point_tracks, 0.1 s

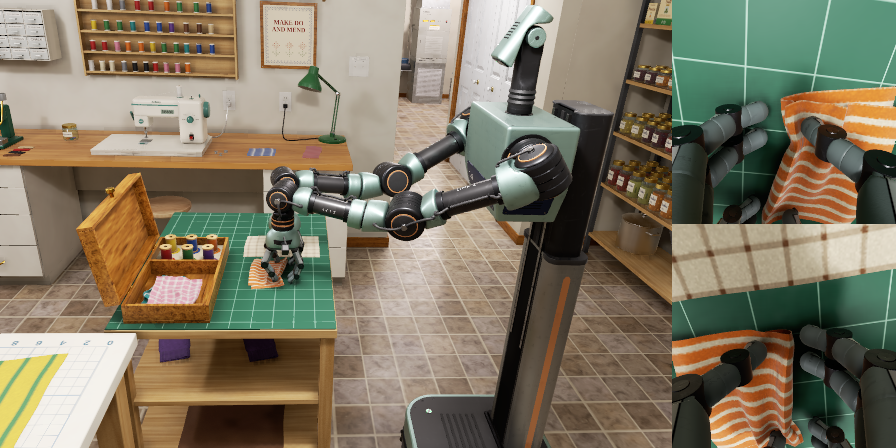R -149 100 1532, -3 93 38, 100 5 -3, 25, tips 0 -22 145, 12 20 147, -12 20 146. L -144 142 1435, -4 91 41, -99 2 -13, 25, tips 0 22 146, 12 -20 146, -12 -20 147. Base. Camera 1582, 3 -92 -40
0: (283.6, 219.0, 1.487)
1: (276.2, 257.0, 1.533)
2: (291.5, 257.7, 1.531)
3: (0.000, -0.022, 0.145)
4: (0.012, 0.020, 0.147)
5: (-0.012, 0.020, 0.146)
10: (281.9, 235.5, 1.387)
11: (273.7, 275.6, 1.432)
12: (290.3, 275.1, 1.438)
13: (0.000, 0.022, 0.146)
14: (0.012, -0.020, 0.146)
15: (-0.012, -0.020, 0.147)
base: (0.000, 0.000, 0.000)

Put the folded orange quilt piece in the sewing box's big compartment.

0: (283.8, 219.0, 1.486)
1: (276.4, 257.0, 1.532)
2: (291.6, 257.7, 1.531)
5: (-0.012, 0.020, 0.147)
10: (281.8, 235.2, 1.387)
11: (273.7, 275.3, 1.433)
12: (290.2, 274.8, 1.438)
13: (0.000, 0.021, 0.145)
15: (-0.012, -0.020, 0.146)
